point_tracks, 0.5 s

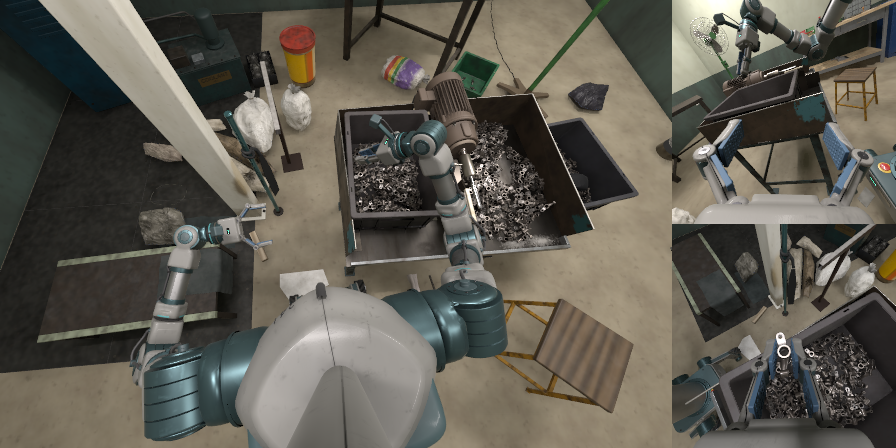R 82 -204 765, -62 -2 79, 43 -85 31, 17. L -196 -1 744, 97 -19 15, 18 98 4, 96. Base. Camera 1600, 0 -36 -93
0: (393.8, 147.1, 0.671)
1: (359.6, 160.3, 0.759)
2: (364.5, 150.9, 0.771)
10: (225.9, 230.5, 0.727)
11: (272.0, 242.0, 0.746)
12: (264.4, 203.2, 0.742)
base: (0.000, 0.000, 0.000)

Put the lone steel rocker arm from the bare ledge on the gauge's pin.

0: (397.9, 134.0, 0.625)
1: (362.2, 147.4, 0.716)
2: (364.9, 142.2, 0.722)
10: (218.6, 224.2, 0.680)
11: (267.9, 236.8, 0.700)
12: (259.8, 195.4, 0.695)
